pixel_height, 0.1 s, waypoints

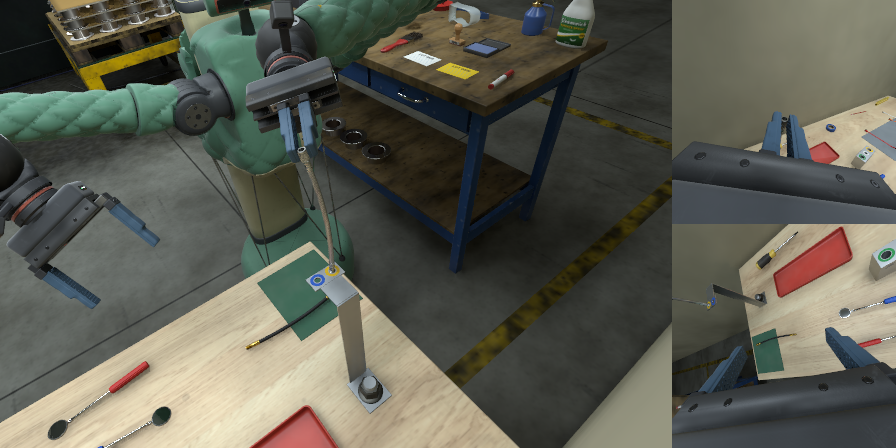R -346 403 362, 60 76 -24, -74 43 -51, 110. L -62 241 381, 14 17 -98, -98 20 -10, 9. Camera 671, -7 69 72, 100 10 0

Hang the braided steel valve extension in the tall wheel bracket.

R119267268500500500500 L300149426500500500491
